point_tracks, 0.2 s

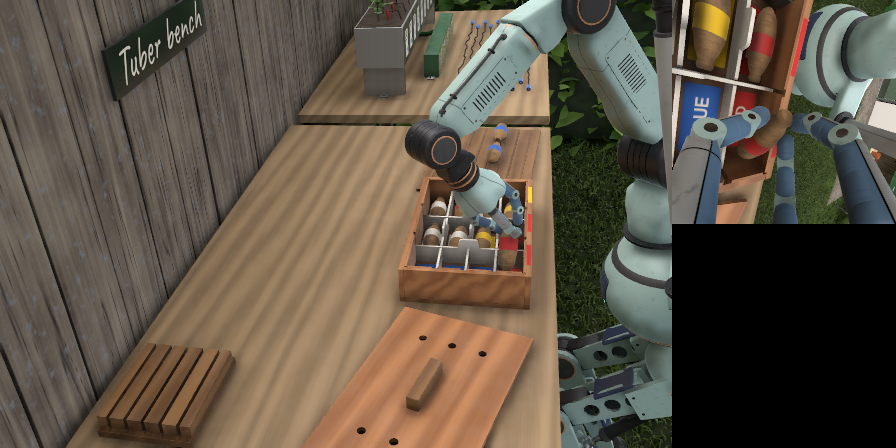R 326 1 1380, 65 54 54, 72 -23 -65, 22, tips 0 -24 148, 10 9 147, -15 11 147. Base. Camera 846, -9 -86 -50
0: (474.4, 187.5, 1.315)
1: (500.0, 226.2, 1.393)
2: (519.5, 221.2, 1.366)
3: (0.000, -0.024, 0.148)
4: (0.010, 0.009, 0.147)
5: (-0.015, 0.011, 0.147)
base: (0.000, 0.000, 0.000)

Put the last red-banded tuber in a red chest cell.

0: (473.0, 201.4, 1.316)
1: (503.7, 238.1, 1.387)
2: (516.1, 234.3, 1.370)
3: (0.000, -0.005, 0.141)
4: (0.005, -0.004, 0.142)
5: (-0.009, -0.001, 0.143)
